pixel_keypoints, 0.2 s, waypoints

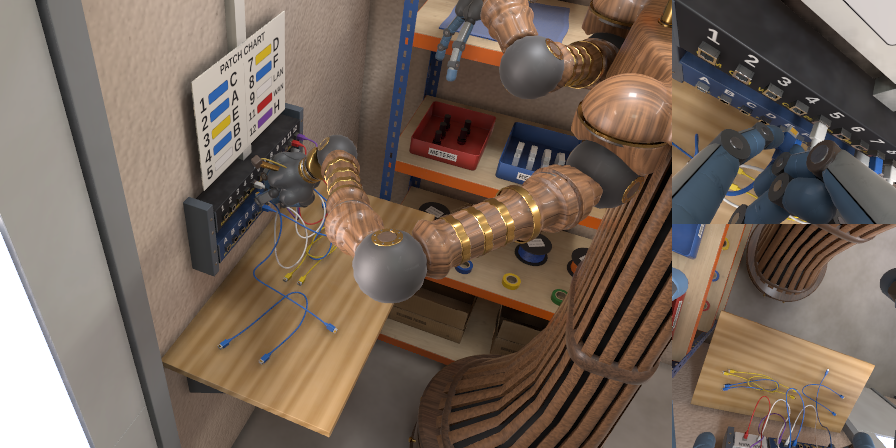R 348 -379 1455, 8 86 50, -71 40 -58, 195, tips 0 -118 175, 118 0 175, 0 125 171, -125 0 171. L -169 -68 1472, -61 26 75, -54 -83 -15, 0, tips 0 -21 146, 14 0 182, 0 24 105, -14 0 182. Base. Camera 1254, 5 -75 -66

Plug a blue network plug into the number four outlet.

R648182499670244499618278500t500499500i500500500m500500500r500500500 L454432501424450501428460501t500495494i486500492m500501506r514500492 B500500500
